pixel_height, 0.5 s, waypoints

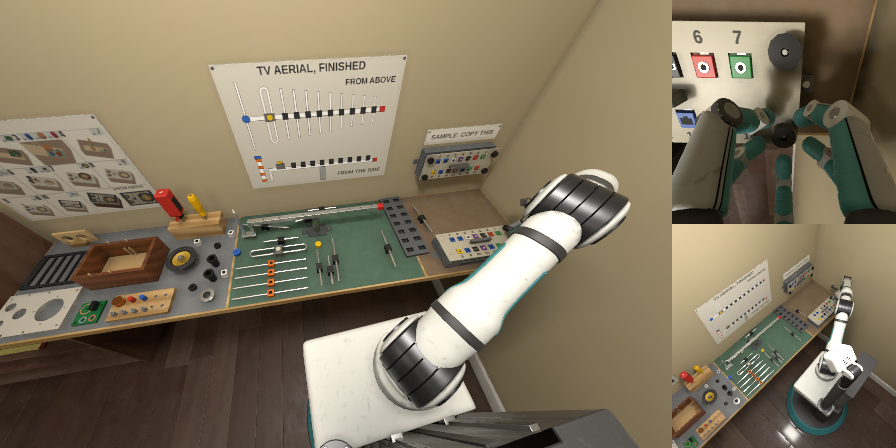R 681 689 485, -1 100 0, 72 0 -69, 44, tips 0 -28 146, 27 -8 146, 17 23 146, -20 27 146, -26 -9 146. Base. Camera 758, 0 77 64, 100 0 0

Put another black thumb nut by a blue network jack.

R506239104500472500492t500503501i496500501m498497501r503497500l503501501 B500500500
